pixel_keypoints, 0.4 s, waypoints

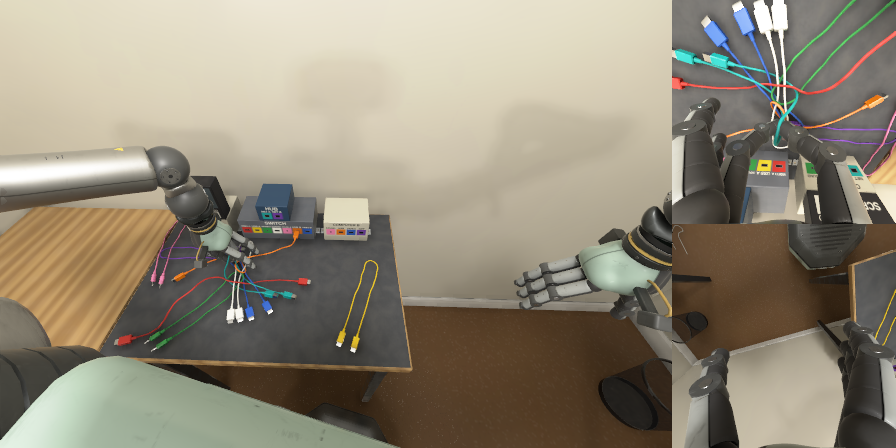R 414 136 445, 0 67 75, -97 -19 17, 126, tips 0 -75 145, 23 74 147, 0 74 147, -23 74 147. L -303 93 701, 0 62 79, -100 -2 1, 0, tips 0 2 143, 23 -78 145, 0 -8 149, -23 -78 145. Base. Camera 698, 0 -67 -75

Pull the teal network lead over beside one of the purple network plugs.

R791558500i500500500m500500500r500500500 L361520558376554552383554552t500496498i500500500m500519490r500500500 B500500500
